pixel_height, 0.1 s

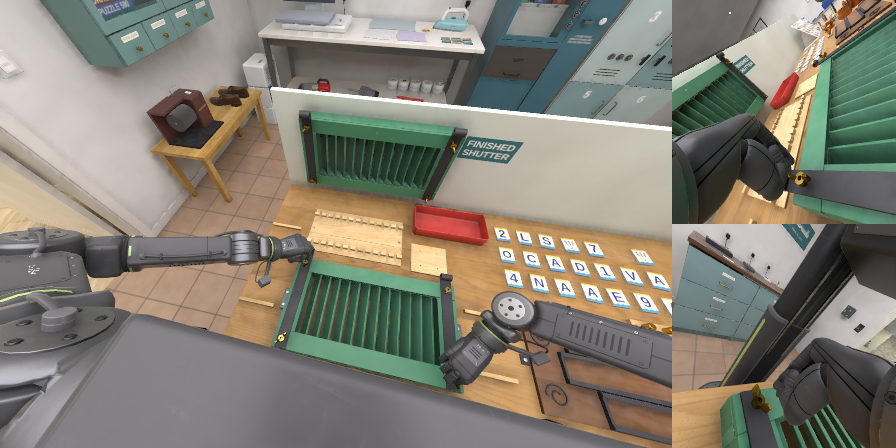R 259 601 5, -14 96 -26, -80 -26 -54, 0, tips 18 37 68, 15 39 104, 5 36 62, -8 34 56, -19 32 50. L -85 602 299, 23 97 13, -88 26 -40, 0, tips 18 -37 68, 14 -40 105, 5 -37 63, -9 -34 56, -19 -32 51. Base. Camera 689, 0 82 57, 100 0 0

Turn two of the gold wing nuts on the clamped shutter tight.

R450378073t501501500i500501500m500500500r500499500l500500500 L307259074t500500500i500500500m500500500r500500500l500500501 B500500500
